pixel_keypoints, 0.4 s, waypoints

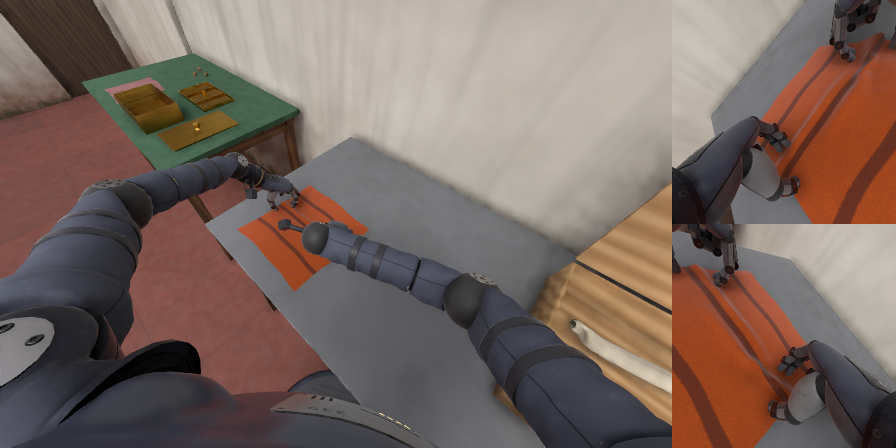R -12 69 738, 0 61 79, 40 -73 56, 45, tips 15 15 124, 24 74 126, 6 76 125, -10 41 66, -21 39 59. L -179 -65 843, 1 61 79, -92 31 -23, 44, tips 15 -15 124, 24 -74 126, 7 -75 126, -10 -40 66, -22 -39 60. Base. Head 15 52. Camera 1439, 0 -62 -79

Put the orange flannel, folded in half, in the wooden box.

R496496505493541510499522499t500507500i500490500m500492500r500500499l500500500 L443432505443474506456468502t500494500i500510500m500509500r500501499l500500499 B500500500 E496495
